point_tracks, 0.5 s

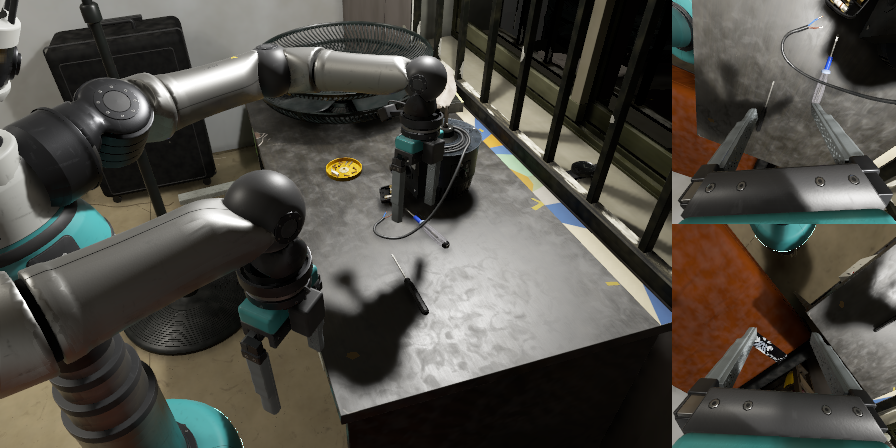R -47 164 586, 6 76 64, 50 -58 64, 80. L 140 -32 936, 0 85 52, 73 -36 58, 80. Camera 698, -6 -76 -64
0: (279.7, 297.0, 0.509)
1: (267.5, 405.0, 0.553)
2: (316.7, 336.9, 0.618)
10: (418.3, 142.6, 0.874)
11: (430.5, 196.1, 0.965)
12: (394.5, 214.9, 0.907)

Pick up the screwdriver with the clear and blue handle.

0: (279.8, 296.9, 0.508)
1: (267.6, 404.9, 0.553)
2: (316.7, 336.8, 0.618)
10: (440.0, 152.3, 0.888)
11: (455.0, 201.5, 0.980)
12: (412.3, 218.7, 0.940)
